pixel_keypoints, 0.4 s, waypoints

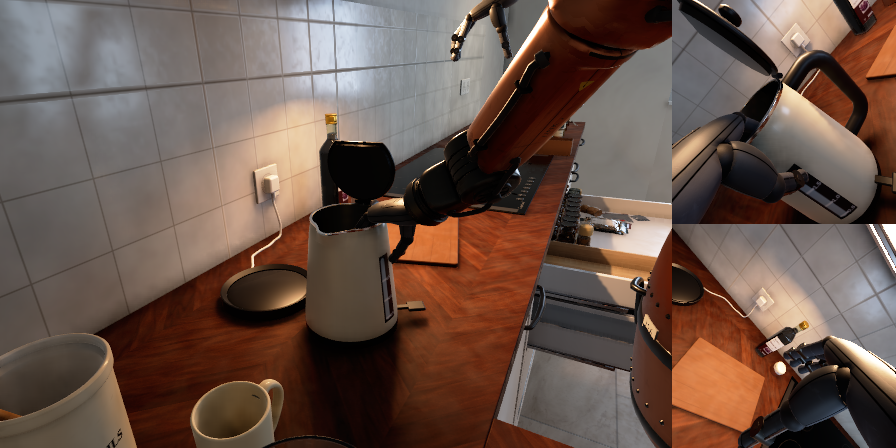R 279 -326 802, 5 93 37, -86 -15 50, 81, tips 13 -10 103, 18 89 104, 3 90 105, -11 90 102. L 73 43 638, -9 83 55, 79 39 -47, 18, tips 13 -24 104, 18 -56 105, 4 -53 104, -11 -61 102. Camera 422, -5 -93 -37

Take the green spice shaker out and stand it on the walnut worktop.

R648144500 L559416488562535482530511496t500512501i500490500m499486501r500490500
